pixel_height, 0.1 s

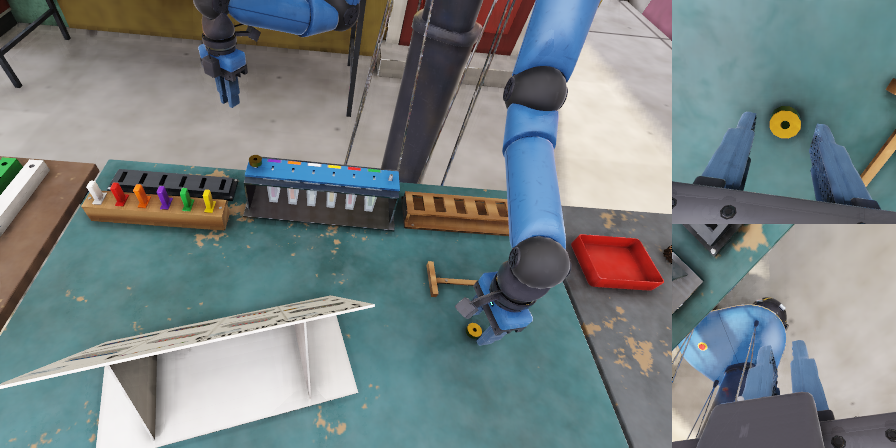R -215 530 790, 1 100 0, -84 0 55, 16. L 329 650 286, 0 100 0, -17 0 98, 48. Base. Camera 692, 6 78 62, 100 -8 0

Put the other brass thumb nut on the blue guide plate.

R229098161 L476327024 B500500500
